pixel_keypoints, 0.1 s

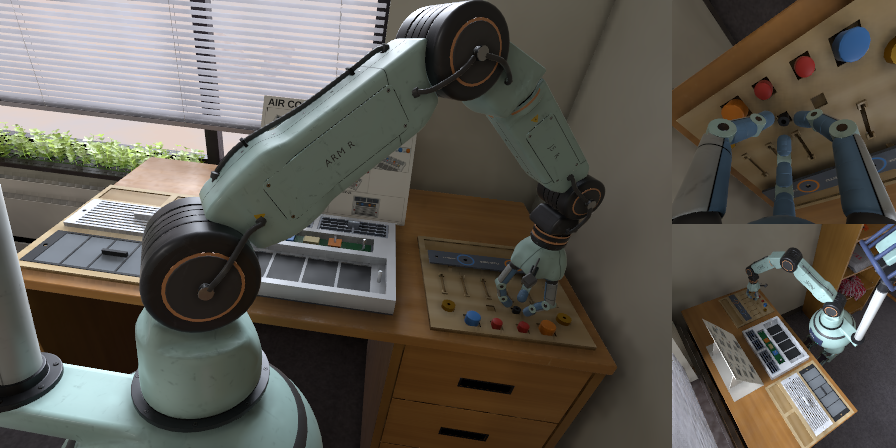R 368 156 781, -7 84 54, -41 -52 75, 27, tips 0 -21 147, 18 11 147, -18 11 146. Base. Camera 562, 7 -84 -54

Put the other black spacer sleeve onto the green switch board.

R701550507688630511673610504t500500500i499500500m500500500 B500500500
